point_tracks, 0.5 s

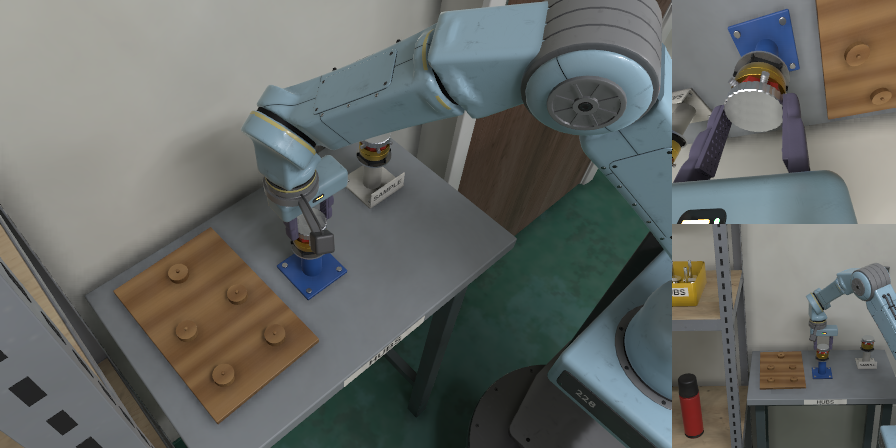R -56 7 834, 0 60 80, -78 50 -37, 48. Camera 805, 0 -59 -80
0: (289.3, 170.2, 0.738)
1: (313.8, 215.8, 0.847)
2: (274.4, 240.5, 0.822)

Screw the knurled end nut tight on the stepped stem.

0: (287.7, 154.3, 0.754)
1: (310.9, 220.3, 0.842)
2: (274.9, 205.6, 0.858)
